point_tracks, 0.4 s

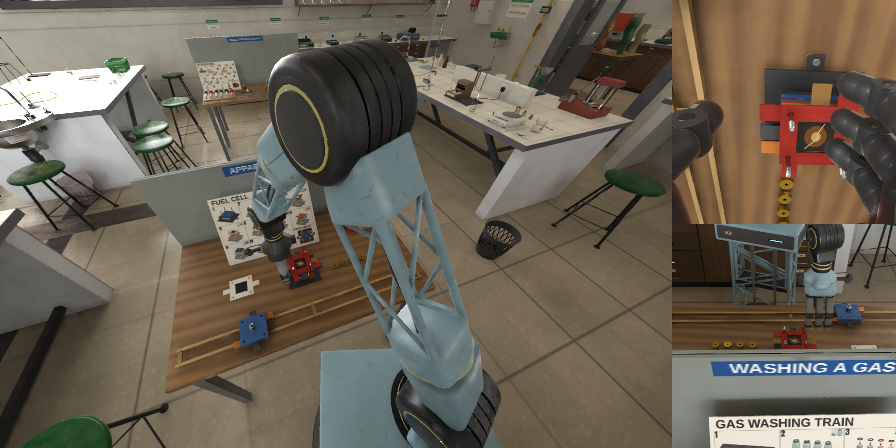R -198 159 842, -1 68 73, -34 -69 64, 86, tips 0 -61 176, 30 49 178, 0 48 178, -30 49 178. Camera 1644, 0 -69 -73
0: (276.3, 245.8, 0.754)
1: (285.0, 277.1, 0.808)
2: (279.7, 254.3, 0.876)
3: (0.000, -0.061, 0.176)
4: (0.030, 0.049, 0.178)
5: (0.000, 0.048, 0.178)
6: (-0.030, 0.049, 0.178)

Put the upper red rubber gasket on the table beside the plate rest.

0: (286.9, 234.0, 0.792)
1: (294.3, 263.6, 0.849)
2: (288.9, 244.2, 0.911)
3: (0.000, -0.053, 0.176)
4: (0.030, 0.044, 0.178)
5: (0.000, 0.044, 0.178)
6: (-0.030, 0.044, 0.178)
